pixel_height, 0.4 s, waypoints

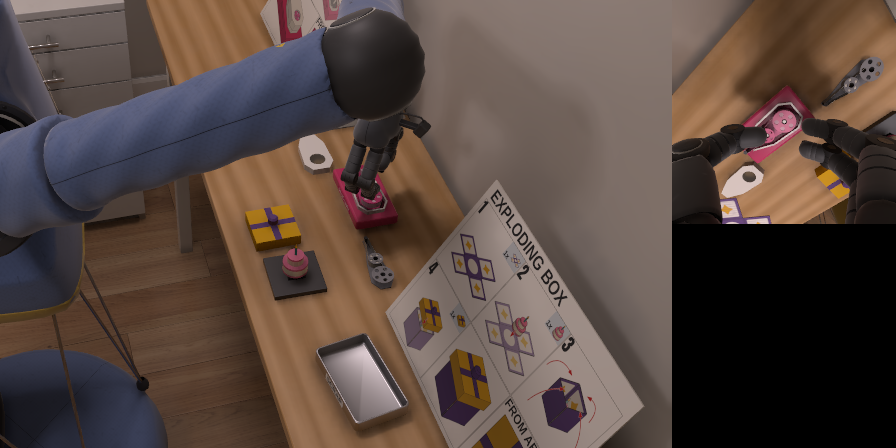R 140 1157 1276, 1 100 0, -45 0 -89, 39, tips 0 -32 159, 15 30 160, -15 30 160. Base. Camera 1239, 5 71 71, 100 -6 0

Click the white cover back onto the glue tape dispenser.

R373178082500500500607t500442518i500556519m500556519 B500500500
